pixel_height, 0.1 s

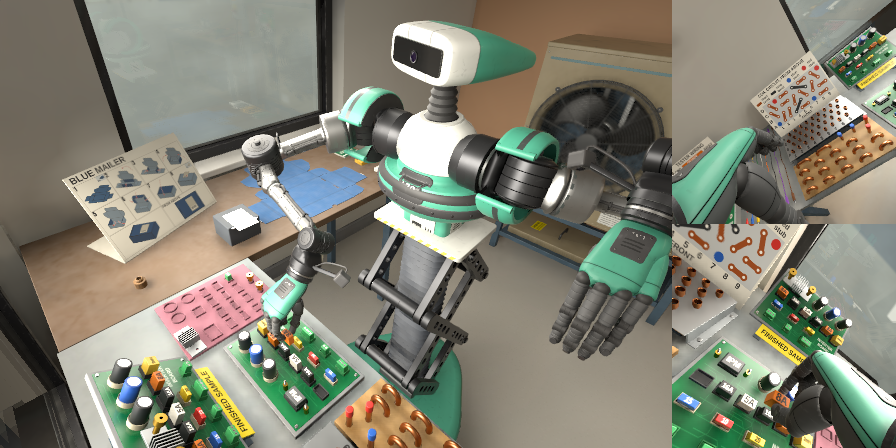R -107 677 548, 0 100 0, -74 0 -68, 3, tips 15 34 124, 16 59 125, 7 44 69, -10 41 61, -22 40 56. L 328 389 349, 0 100 0, 73 0 69, 96, tips 15 12 123, 21 -106 124, 4 -106 125, -13 -107 122, -28 -104 102. Base. Camera 783, 0 57 82, 100 0 0

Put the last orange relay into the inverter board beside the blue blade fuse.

R303348103500500500497t501504499i500496499m500500500r500500500l500500500 L577313394500500500500 B500500500
